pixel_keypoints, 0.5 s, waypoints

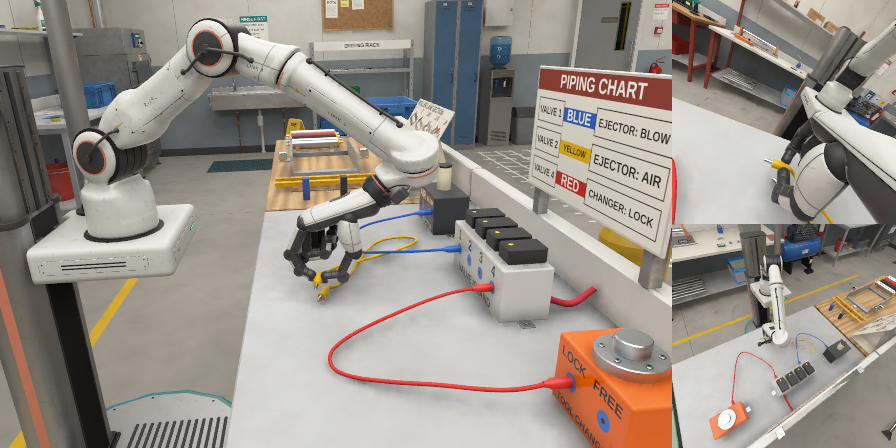R -35 110 932, -16 96 22, -98 -19 10, 0, tips 24 52 153, 26 80 156, 10 64 89, -15 61 80, -31 59 72. Base. Camera 460, -3 -94 -34

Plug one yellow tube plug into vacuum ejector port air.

R431480521438572519424573509t503524487i505477486m500500500r500500500l501500500 B500500500
